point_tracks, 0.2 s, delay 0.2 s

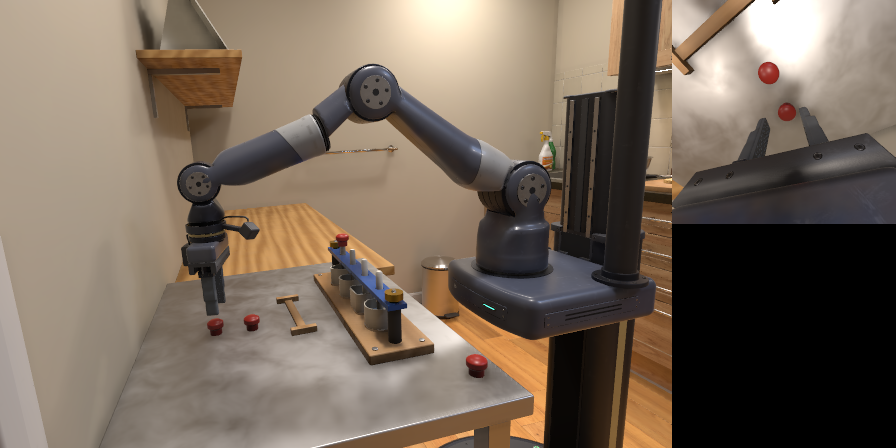R -222 145 762, 6 98 21, 5 20 -98, 45. Base. Camera 342, -6 -98 -20
0: (207.0, 238.6, 0.737)
1: (219.1, 294.8, 0.794)
2: (210.7, 308.6, 0.730)
base: (0.000, 0.000, 0.000)

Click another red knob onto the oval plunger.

0: (203.9, 240.8, 0.734)
1: (215.5, 297.3, 0.790)
2: (207.1, 311.2, 0.726)
